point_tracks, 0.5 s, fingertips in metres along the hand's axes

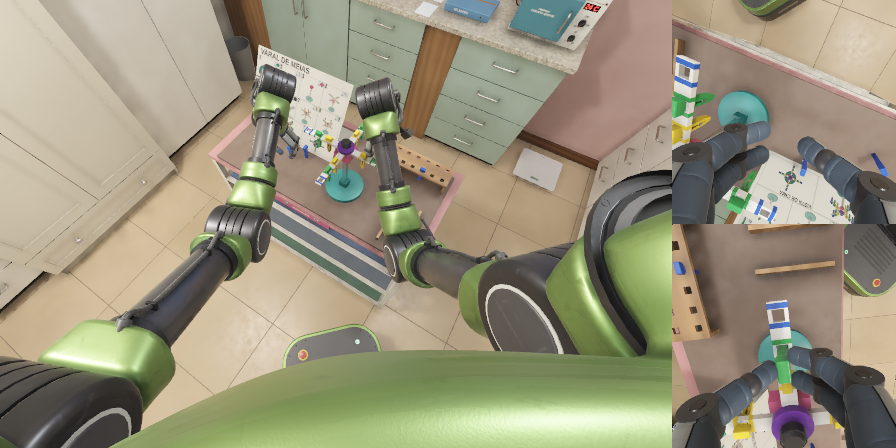R 123 -216 828, -1 46 89, -55 74 -39, 8, tips 0 -13 145, 12 11 147, -12 12 146. L -152 -221 846, 21 44 87, -94 -16 31, 23, tips 0 20 146, 12 -20 147, -12 -19 146. Base. Camera 934, 0 -44 -90
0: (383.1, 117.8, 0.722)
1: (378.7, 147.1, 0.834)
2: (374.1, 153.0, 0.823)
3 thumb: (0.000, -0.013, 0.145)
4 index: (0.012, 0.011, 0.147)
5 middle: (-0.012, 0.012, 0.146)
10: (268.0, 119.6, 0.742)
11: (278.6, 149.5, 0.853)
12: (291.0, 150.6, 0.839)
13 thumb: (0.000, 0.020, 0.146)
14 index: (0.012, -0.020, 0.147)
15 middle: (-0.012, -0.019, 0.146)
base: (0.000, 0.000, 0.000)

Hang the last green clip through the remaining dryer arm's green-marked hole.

0: (381.3, 127.6, 0.752)
1: (376.4, 155.5, 0.863)
2: (373.2, 159.7, 0.855)
3 thumb: (0.000, -0.012, 0.144)
4 index: (0.012, 0.011, 0.146)
10: (267.9, 119.7, 0.742)
11: (278.6, 149.5, 0.853)
12: (291.0, 150.6, 0.839)
13 thumb: (0.000, 0.021, 0.146)
14 index: (0.012, -0.019, 0.147)
